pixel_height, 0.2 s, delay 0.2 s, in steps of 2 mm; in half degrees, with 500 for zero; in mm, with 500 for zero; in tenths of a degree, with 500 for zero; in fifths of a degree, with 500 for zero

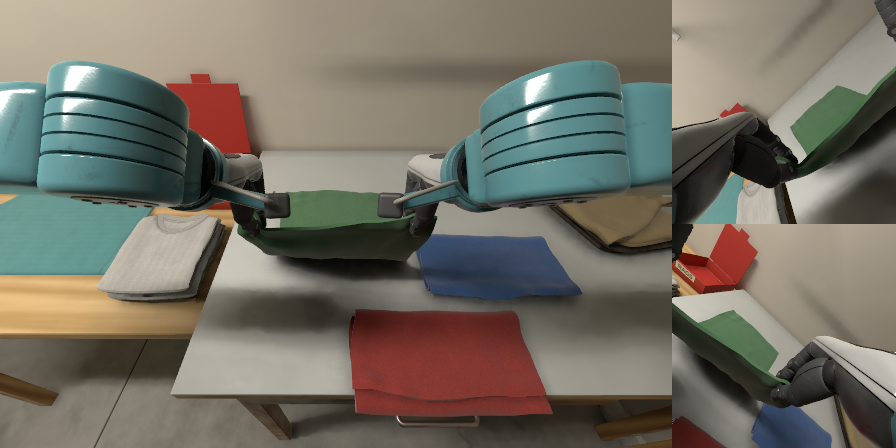R 109 265 269, 0 100 9, 0 -9 100, 0, tips 14 38 126, 21 50 126, 4 48 126. L -112 265 270, 0 100 10, 0 10 -100, 0, tips 13 -36 124, 22 -46 124, 5 -48 124. Base. Head 0 45. Camera 1299, 0 71 71, 100 0 0

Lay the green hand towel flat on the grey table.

R413251502483500500500t506539479i497475487m501487492 L255251501482500500500t506464482i496522488m500510494 B500500500 E500499
